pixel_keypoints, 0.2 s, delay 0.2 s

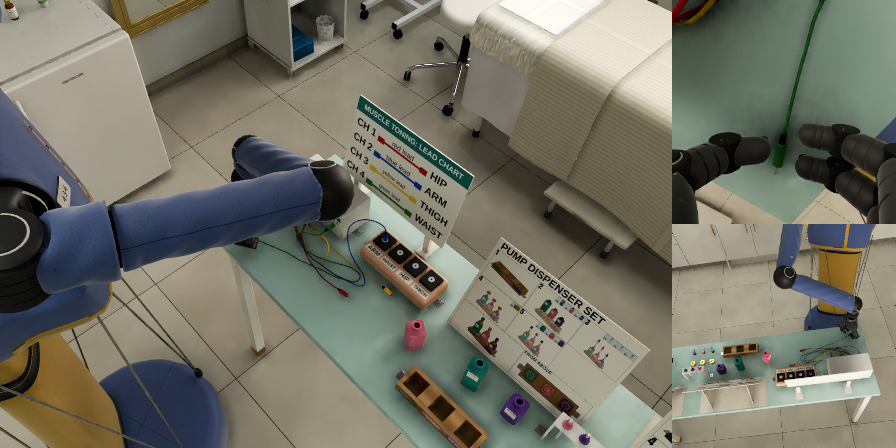R -249 33 1836, -2 59 81, -26 78 -57, 22, tips 0 -23 159, 15 21 160, -15 21 160. Base. Camera 2337, 0 -60 -80

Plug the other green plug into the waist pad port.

R414479500420509499416522502t500503500i500498500m500499500 B500500500
